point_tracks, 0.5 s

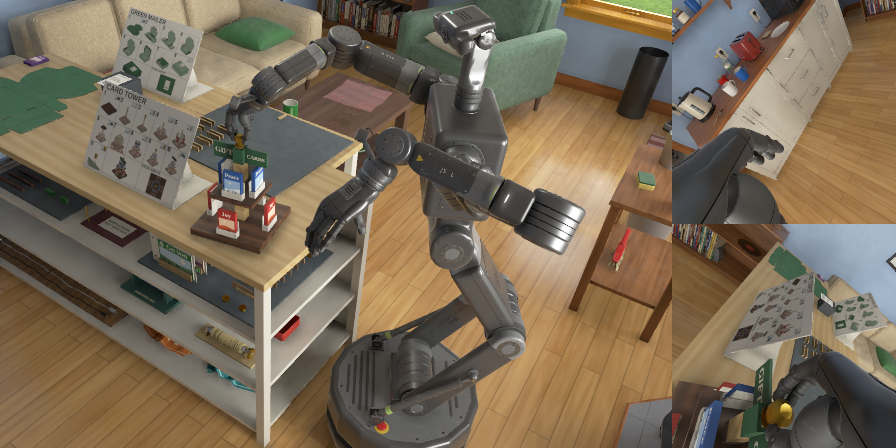R -271 -243 1740, -7 80 60, -74 -45 50, 23, tips 15 28 124, 24 66 125, 6 66 125, -10 42 56, -22 41 51. L 1 25 1239, -7 79 60, 89 -22 39, 96, tips 15 12 123, 21 -106 124, 4 -106 125, -13 -107 122, -28 -104 102. Base. Camera 1183, 7 -79 -60
0: (237.8, 97.8, 1.667)
1: (244.0, 139.7, 1.729)
2: (233.9, 134.0, 1.751)
3: (0.015, 0.028, 0.124)
4: (0.024, 0.066, 0.125)
5: (0.006, 0.066, 0.125)
6: (-0.010, 0.042, 0.056)
7: (-0.022, 0.041, 0.051)
10: (340.0, 185.9, 1.167)
11: (360.8, 228.9, 1.262)
12: (309.4, 242.2, 1.216)
13: (0.015, 0.012, 0.123)
14: (0.021, -0.106, 0.124)
15: (0.004, -0.106, 0.125)
16: (-0.013, -0.107, 0.122)
17: (-0.028, -0.104, 0.102)
base: (0.000, 0.000, 0.000)

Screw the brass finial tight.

0: (238.2, 97.7, 1.667)
1: (238.9, 141.0, 1.720)
2: (239.5, 132.6, 1.758)
3: (0.015, 0.026, 0.125)
4: (0.024, 0.068, 0.126)
5: (0.006, 0.068, 0.125)
7: (-0.022, 0.041, 0.052)
10: (339.9, 185.8, 1.167)
11: (360.7, 228.8, 1.262)
12: (309.3, 242.1, 1.216)
